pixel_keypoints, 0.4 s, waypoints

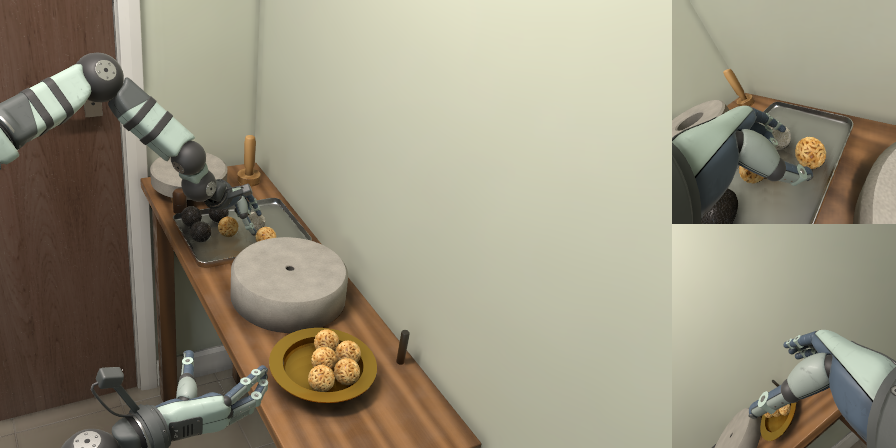R -144 184 982, 22 -54 81, 97 21 -12, 81, tips 13 -10 103, 18 89 104, 3 90 105, -11 90 102. L -181 -8 1707, 45 75 48, -8 57 -82, 41, tips 12 -2 105, 12 -76 106, 5 -36 62, -8 -34 55. Base. Camera 974, 9 -85 -52

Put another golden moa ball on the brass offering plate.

R354816500352696500426724500 L394440503420512503424489503t500499500i500501500m500500500r500500500 B500500500
